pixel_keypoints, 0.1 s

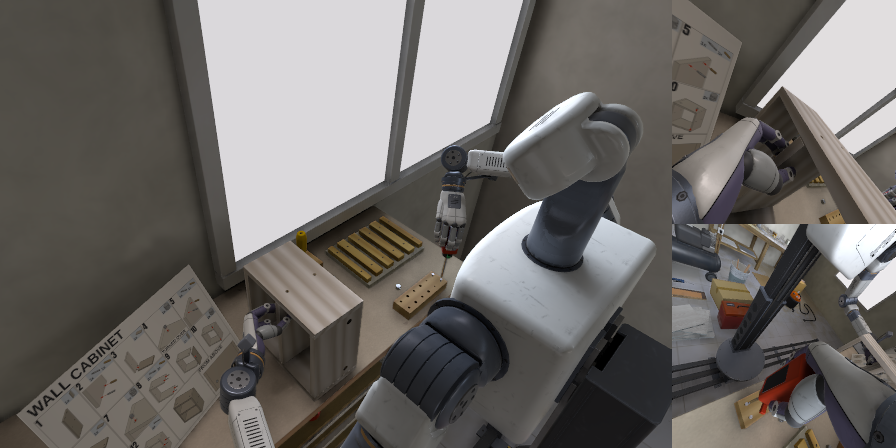R 321 47 1272, -3 81 59, -11 58 -81, 36, tips 14 19 124, 21 69 126, 4 70 126, -13 62 122, -28 63 109. L -119 206 1059, 71 -27 65, 68 49 -55, 10, tips 15 -33 124, 23 -58 125, 7 -58 125, -10 -42 56, -22 -42 51. Base. Camera 1031, 4 -77 -64

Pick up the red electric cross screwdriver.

R622471500613518496615531505t502533490i499474491m501485494r500500500l500500500 L404665500451635502445628497t502475490i498513495m498511494r500500500l501501501 B500500500
